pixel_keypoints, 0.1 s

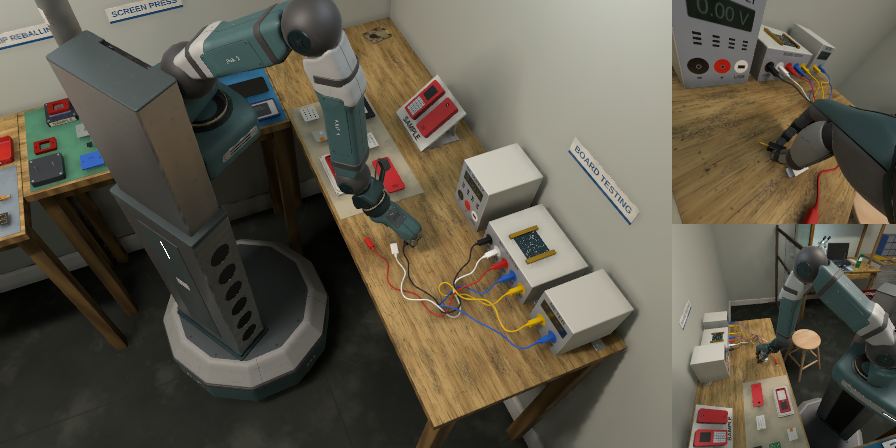R 169 32 1297, 19 39 90, 74 55 -40, 0, tips 14 36 125, 16 59 126, 6 44 68. Base. Camera 1908, -2 -56 -83

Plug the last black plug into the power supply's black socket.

R558494501568517500571522501t503506498i501494498m500500500 B500500500
